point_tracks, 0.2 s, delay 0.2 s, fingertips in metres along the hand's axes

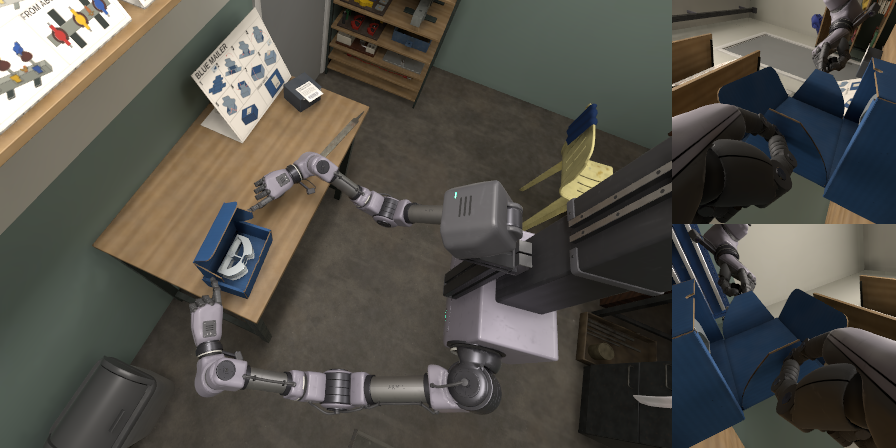R -262 -73 1102, -85 39 36, -21 37 -90, 0, tips 33 78 94, 27 111 121, 5 40 64, -11 38 59, -27 36 54. L -372 214 959, -56 -37 74, -27 93 26, 0, tips 33 -78 94, 26 -109 121, 5 -40 64, -11 -37 59, -27 -37 54. Base. Camera 1940, 10 -42 -90
0: (283.9, 184.7, 1.059)
1: (256.1, 199.6, 1.111)
2: (253.5, 201.5, 1.093)
3 thumb: (0.033, 0.078, 0.094)
4 index: (0.027, 0.111, 0.121)
5 middle: (0.005, 0.040, 0.064)
6 ring: (-0.011, 0.038, 0.059)
7 little: (-0.027, 0.036, 0.054)
10: (216.7, 323.4, 0.870)
11: (203.3, 301.5, 0.961)
12: (204.5, 295.4, 0.956)
13 thumb: (0.033, -0.078, 0.094)
14 index: (0.026, -0.109, 0.121)
15 middle: (0.005, -0.040, 0.064)
16 ring: (-0.011, -0.037, 0.059)
17 little: (-0.027, -0.037, 0.054)
base: (0.000, 0.000, 0.000)

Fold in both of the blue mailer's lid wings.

0: (278.7, 188.5, 1.048)
1: (251.1, 205.8, 1.097)
2: (248.7, 207.9, 1.079)
4 index: (0.027, 0.113, 0.120)
7 little: (-0.027, 0.037, 0.054)
10: (216.6, 314.1, 0.876)
11: (206.2, 291.2, 0.971)
12: (208.0, 285.2, 0.966)
14 index: (0.026, -0.112, 0.120)
